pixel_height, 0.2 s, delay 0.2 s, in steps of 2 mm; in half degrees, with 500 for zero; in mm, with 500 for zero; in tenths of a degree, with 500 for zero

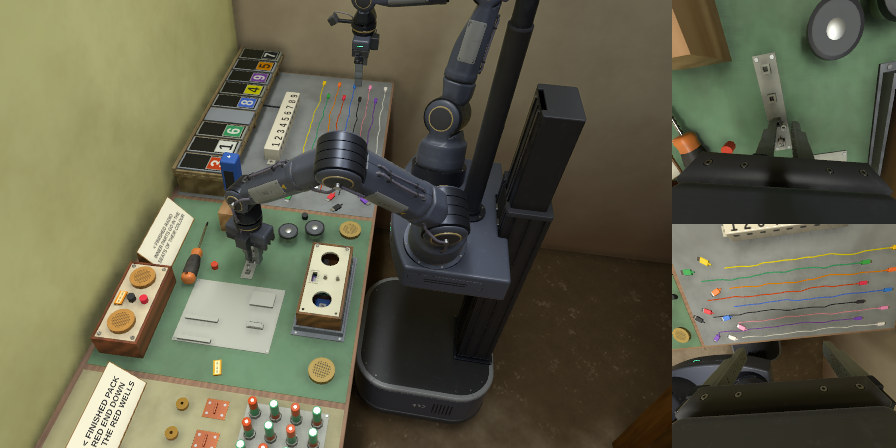R 87 798 1381, 0 100 0, 17 0 99, 110. L -195 1040 871, 0 100 0, 92 0 -40, 20. Base. Camera 1890, 1 72 69, 100 -2 0

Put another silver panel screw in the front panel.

R360070546 L253256424500500500480 B500500500
